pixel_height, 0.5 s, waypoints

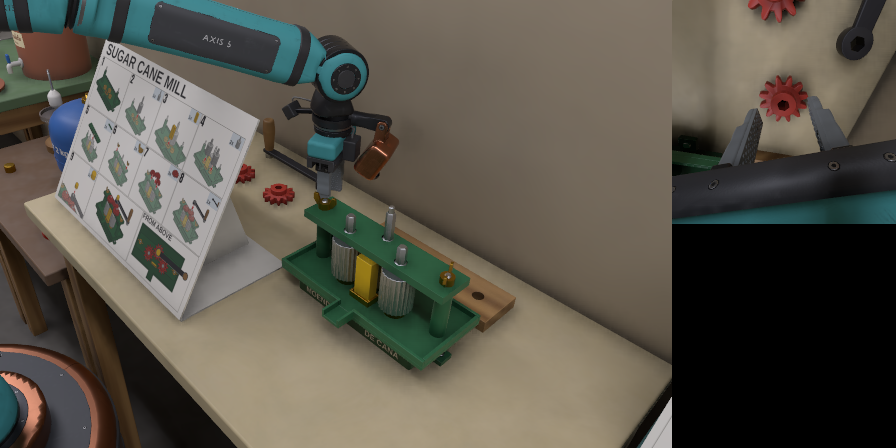R 12 542 873, 0 100 0, 35 0 94, 50. Base. Camera 591, 2 57 82, 100 -4 0

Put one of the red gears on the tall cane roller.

R330202027500499500500 B500500500
